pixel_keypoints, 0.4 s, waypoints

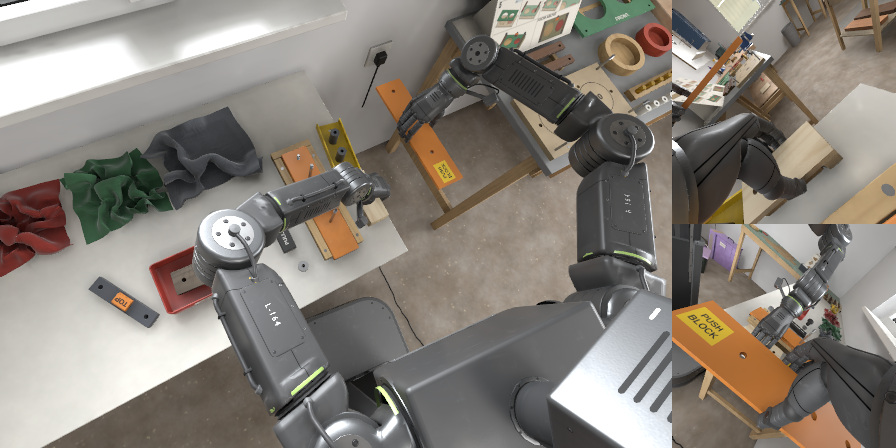R 198 -222 841, -10 35 93, -84 47 -27, 64, tips 13 0 105, 17 77 106, 3 76 105, -10 76 103, -23 74 92. L 89 -58 903, -15 27 95, -89 37 -25, 48, tips 14 -9 104, 18 -70 105, 3 -70 105, -11 -69 102, -23 -67 92. Base. Camera 866, 15 -27 -95

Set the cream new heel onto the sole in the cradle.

R600309499593352497569369502t501535497i499480499m500489499r500495499l500500500 L551429458528464465546453462t502462489i499523496m500512498r500504500l499503500 B500500500
